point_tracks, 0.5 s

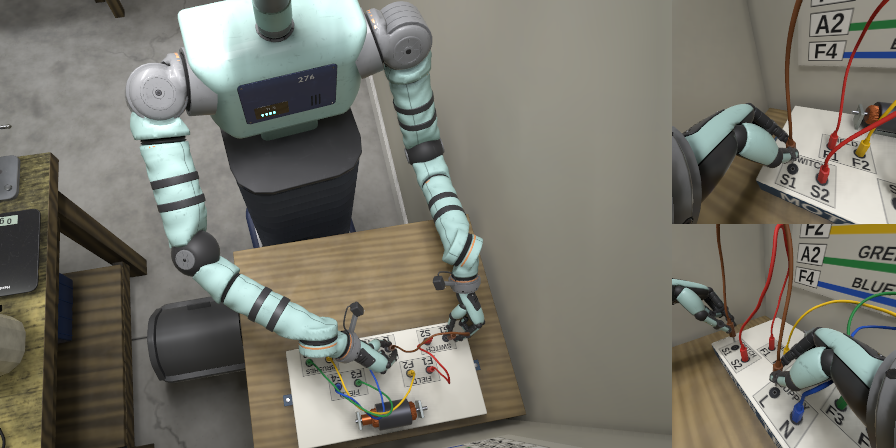R 119 270 1047, 51 -8 86, 57 77 -27, 0, tips 12 31 104, 13 50 106, 6 38 53. L 260 243 1060, -41 73 54, -79 -58 20, 1, tips 12 -30 105, 14 -49 106, 5 -38 53. Base. Camera 2032, 2 -35 -94
0: (364.4, 365.4, 0.945)
1: (386.8, 343.1, 1.050)
2: (392.4, 350.9, 1.045)
3: (0.012, 0.031, 0.104)
4: (0.013, 0.050, 0.106)
5: (0.006, 0.038, 0.053)
10: (484.2, 298.0, 0.995)
11: (448.9, 330.3, 1.062)
12: (456.8, 336.3, 1.058)
13: (0.012, -0.030, 0.105)
14: (0.014, -0.049, 0.106)
15: (0.005, -0.038, 0.053)
base: (0.000, 0.000, 0.000)

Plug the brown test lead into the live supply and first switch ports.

0: (364.2, 365.6, 0.949)
1: (386.6, 343.5, 1.055)
2: (392.1, 351.2, 1.049)
3: (0.013, 0.039, 0.102)
4: (0.015, 0.041, 0.104)
5: (0.006, 0.038, 0.054)
10: (483.4, 298.4, 0.999)
11: (448.4, 330.7, 1.066)
12: (456.0, 336.4, 1.062)
13: (0.013, -0.037, 0.102)
14: (0.014, -0.041, 0.104)
15: (0.005, -0.037, 0.054)
